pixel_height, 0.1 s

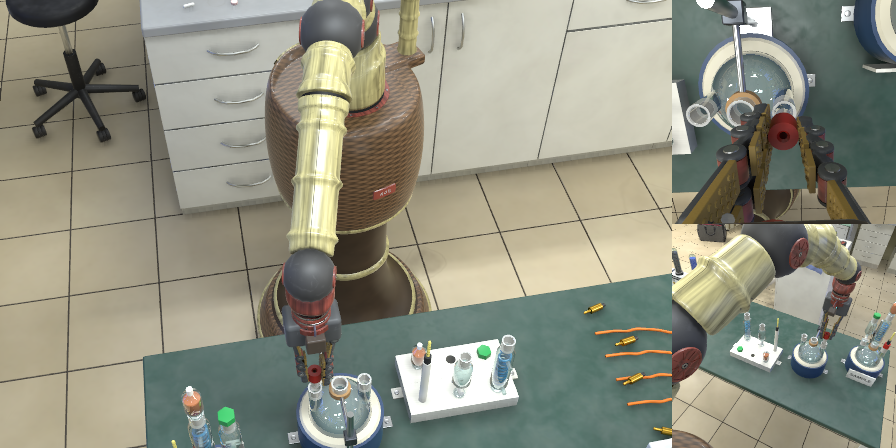R -51 1334 832, 0 100 1, -98 0 -19, 22. Camera 1568, -1 75 66, 100 1 0

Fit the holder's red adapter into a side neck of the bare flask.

R313374221500500500478
